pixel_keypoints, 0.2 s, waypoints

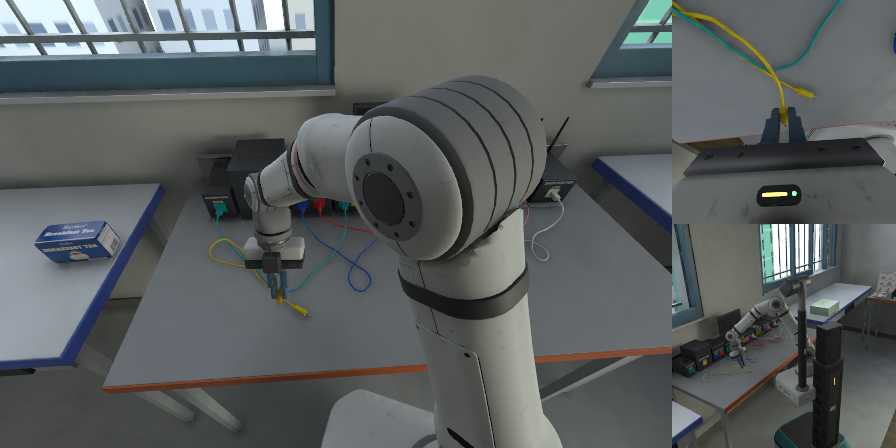R -119 143 607, 0 90 43, 100 0 0, 11. Base. Head 17 46. Camera 603, 0 -70 -72

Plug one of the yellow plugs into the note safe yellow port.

R441516510436586515444590508
